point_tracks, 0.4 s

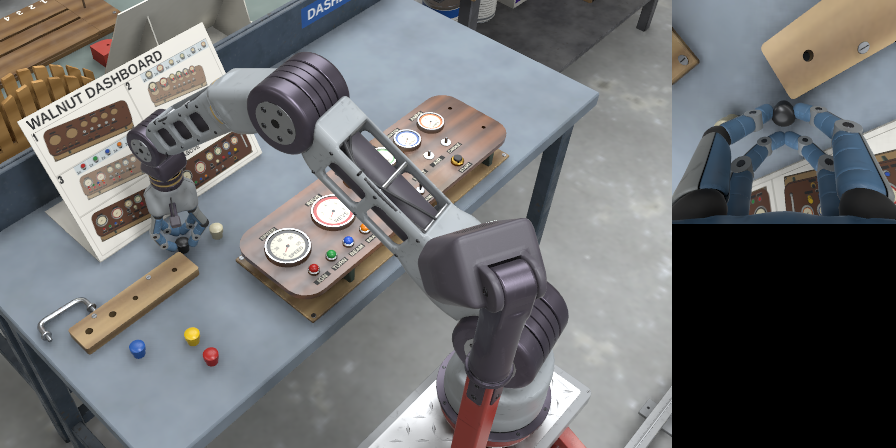R -299 23 1540, 2 67 74, -96 22 -18, 20, tips 18 -18 146, 18 18 146, -18 6 145, -18 -5 146. Base. Camera 1184, 0 -67 -74
0: (169.2, 191.3, 1.451)
1: (190.0, 232.7, 1.543)
2: (169.5, 237.3, 1.536)
3: (0.018, -0.018, 0.146)
4: (0.018, 0.018, 0.146)
5: (-0.018, 0.006, 0.145)
6: (-0.018, -0.005, 0.146)
base: (0.000, 0.000, 0.000)

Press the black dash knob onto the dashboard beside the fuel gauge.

0: (174.0, 178.4, 1.436)
1: (190.8, 222.0, 1.527)
2: (177.8, 224.7, 1.522)
3: (0.018, 0.000, 0.138)
4: (0.018, -0.008, 0.134)
5: (-0.018, -0.017, 0.132)
6: (-0.018, 0.018, 0.132)
